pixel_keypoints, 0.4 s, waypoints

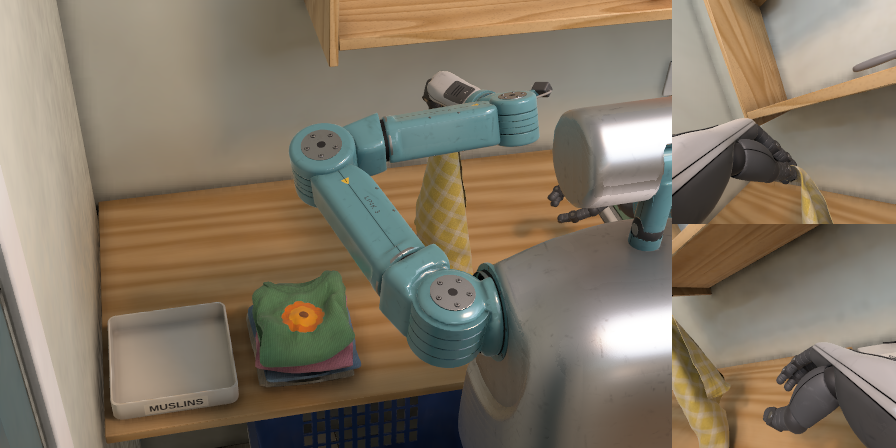R 403 -30 1757, -88 41 23, -12 -67 73, 36, tips 15 21 124, 21 72 125, 4 72 125. L 176 -188 1599, -4 21 98, 75 65 -10, 0, tips 16 -44 125, 22 -54 127, 5 -44 124. Base. Camera 1234, 1 -77 -64

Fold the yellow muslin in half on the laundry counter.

R783435496722487500716462496t500507499i500495499m500496500 L618289500t504463481i497528487m500509494
